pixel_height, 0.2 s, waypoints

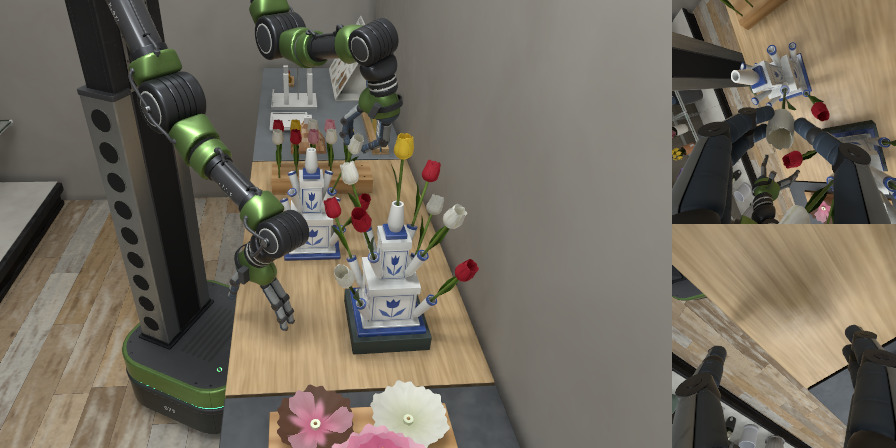R -146 784 813, -1 100 1, 85 1 -52, 126, tips 0 -75 146, 12 74 147, -12 74 147. L 63 518 1070, -34 90 26, 85 42 -33, 23, tips 0 20 145, 12 -19 146, -12 -22 147. Base. Camera 873, 1 57 82, 100 -2 0

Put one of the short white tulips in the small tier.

R258306089500500500500 L353150328500501500485t500496499i500500500m500503499 B501500500
